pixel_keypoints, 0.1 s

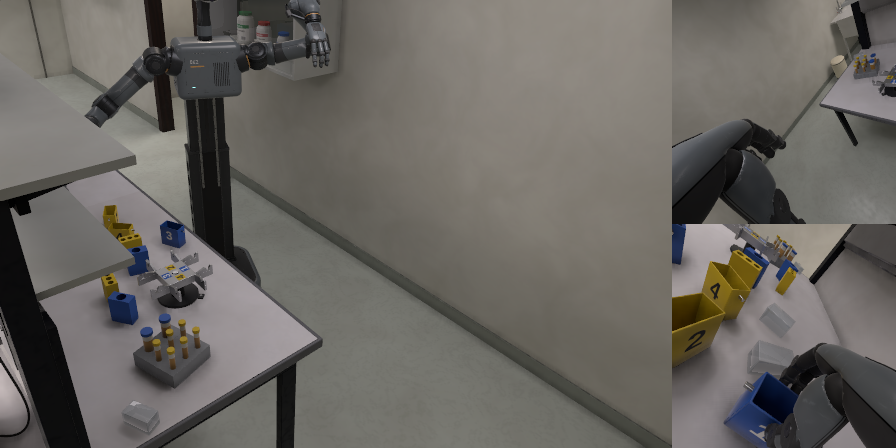R -1067 -42 2138, -7 85 52, 34 51 -79, 40, tips 16 20 123, 26 76 124, 6 77 124, -13 40 62. L -91 -647 2125, -6 85 53, -38 -51 77, 96, tips 17 13 122, 29 -106 123, 6 -107 125, -18 -107 121. Base. Camera 1238, 6 -85 -53

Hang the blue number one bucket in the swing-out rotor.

R225442500232478497231487503t503523495i499488498m500487497r500500497 L477206500 B500500500
